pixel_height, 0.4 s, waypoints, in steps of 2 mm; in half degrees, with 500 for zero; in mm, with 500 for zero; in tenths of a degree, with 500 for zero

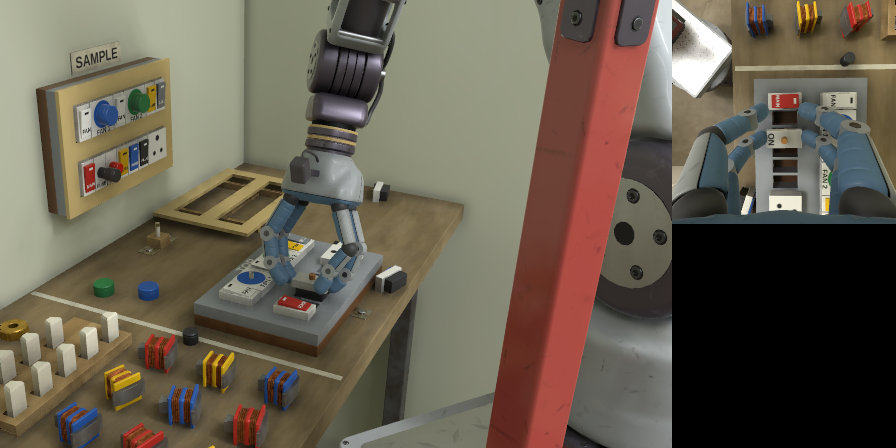R -12 421 803, -13 93 -35, -94 1 35, 32, tips 18 -24 146, 18 24 146, -18 28 147, -18 -28 147. Base. Camera 1265, 2 40 92, 100 -5 0

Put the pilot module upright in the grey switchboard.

R306279419500500500501t500500500i500500500m500478494r500521494 B500500500
